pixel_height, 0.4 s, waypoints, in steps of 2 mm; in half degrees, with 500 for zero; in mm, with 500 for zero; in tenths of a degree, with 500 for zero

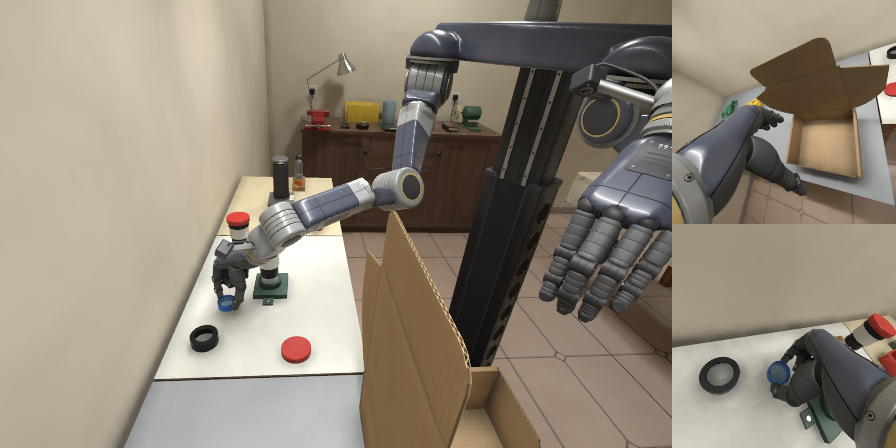R -208 505 581, -14 98 -17, -78 0 63, 21, tips 15 21 124, 15 69 125, 7 43 71, -10 40 62, -21 39 56. L 260 198 288, 0 100 0, 79 0 61, 96, tips 15 12 123, 21 -106 124, 4 -106 125, -13 -107 122, -28 -104 102. Base. Camera 1342, 2 47 88, 100 -5 0

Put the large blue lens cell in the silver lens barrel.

R234261459500500500485t501510498i501490498m500500496r500500496l500500497 L581271572500500500500 B500500500
